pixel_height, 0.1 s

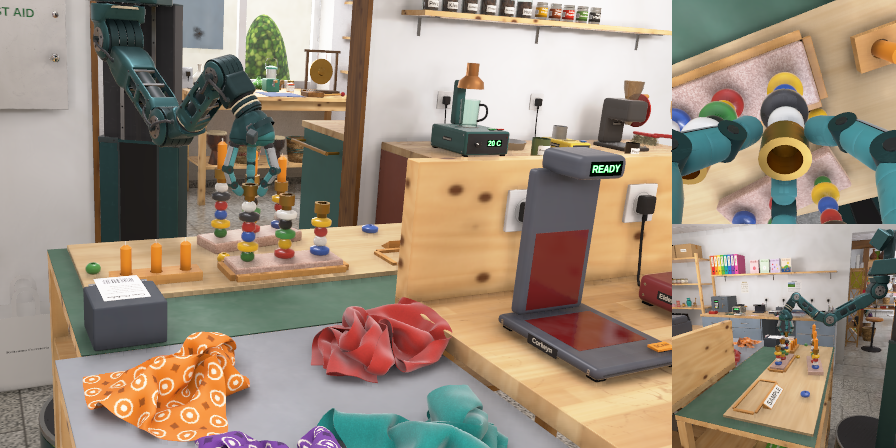R -159 326 1485, 0 100 -1, -91 1 40, 34, tips 0 -25 152, 21 12 152, -23 13 152. Base. Camera 525, 2 26 97, 100 -6 0

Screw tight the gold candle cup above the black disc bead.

R249187198501453501503t500499500i501500500m499500500 B500500500
